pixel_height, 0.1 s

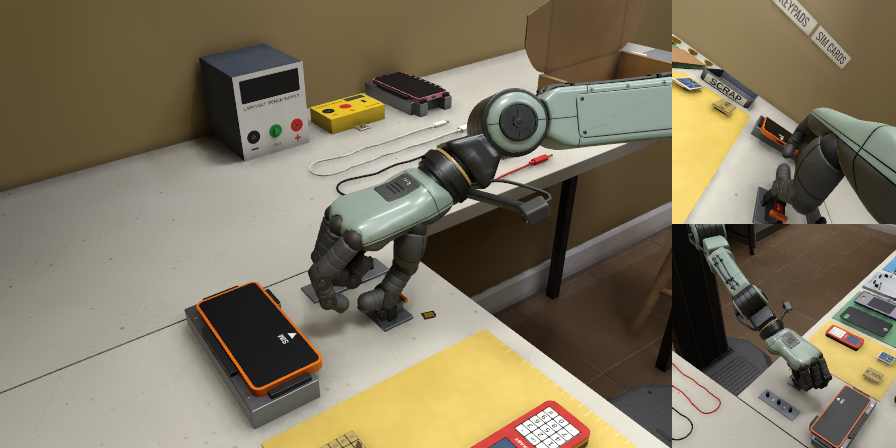R -12 430 525, -37 92 -16, -84 -40 -38, 3, tips 22 40 129, 24 72 131, 8 53 90, -14 49 80. Camera 461, -3 52 85, 100 6 0

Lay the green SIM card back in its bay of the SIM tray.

R347309030500500500501t500499500i500500500m500500500r500500499
